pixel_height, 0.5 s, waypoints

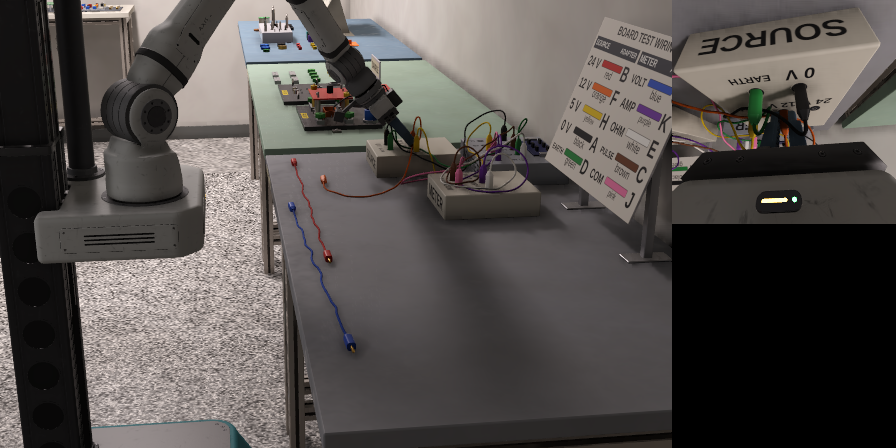R 163 521 2162, 65 76 4, -7 0 100, 11. Base. Camera 590, 0 32 95, 100 1 0

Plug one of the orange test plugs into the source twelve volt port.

R407137070500500500511 B500500500
